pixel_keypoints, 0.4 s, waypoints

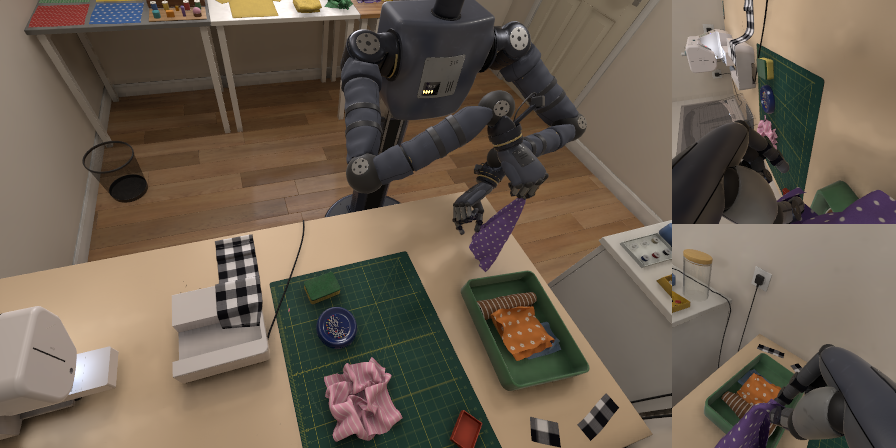R 449 -72 793, 25 59 77, 43 64 -63, 0, tips 14 39 125, 17 52 126, 6 45 63, -10 43 56, -22 42 51. L 397 15 985, 14 98 13, 99 -15 4, 17, tips 15 -24 124, 15 -69 126, 7 -43 75, -10 -40 66, -22 -39 60. Base. Camera 1677, 8 -58 -81

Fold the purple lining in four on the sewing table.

R695398500t504528488i504475488m500499501r500500500l500500500 L629458492641518491626520494t500500500i500500500m499500500r500500500l500500500 B500500500
